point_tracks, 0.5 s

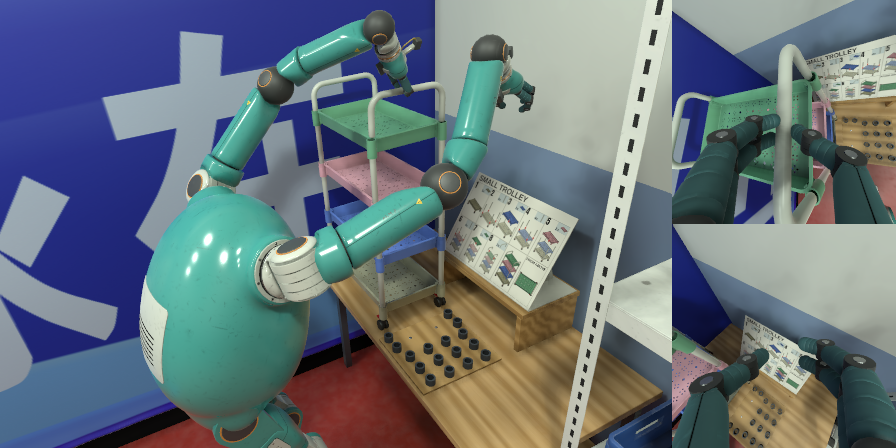R 435 -296 1177, 51 24 83, 83 10 -54, 32, tips 0 -25 145, 12 24 146, -12 24 147. L 182 -362 1270, 37 33 87, 40 79 -47, 11, tips 0 15 145, 12 -12 146, -12 -14 146. Base. Camera 1660, -10 -87 -48
0: (500.4, 79.2, 1.078)
1: (500.3, 103.4, 1.191)
2: (522.0, 102.7, 1.163)
3: (0.000, -0.025, 0.145)
4: (0.012, 0.024, 0.146)
5: (-0.012, 0.024, 0.147)
10: (391.4, 58.9, 1.166)
11: (405.9, 91.1, 1.263)
12: (400.5, 83.5, 1.278)
13: (0.000, 0.015, 0.145)
14: (0.012, -0.012, 0.146)
15: (-0.012, -0.014, 0.146)
base: (0.000, 0.000, 0.000)

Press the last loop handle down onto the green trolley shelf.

0: (500.3, 79.2, 1.078)
1: (500.3, 103.4, 1.191)
2: (522.0, 102.7, 1.163)
4: (0.012, 0.023, 0.146)
5: (-0.012, 0.023, 0.147)
10: (389.6, 70.1, 1.177)
11: (403.8, 99.1, 1.277)
12: (400.3, 94.2, 1.286)
13: (0.000, 0.005, 0.141)
14: (0.012, -0.006, 0.144)
15: (-0.012, -0.003, 0.142)
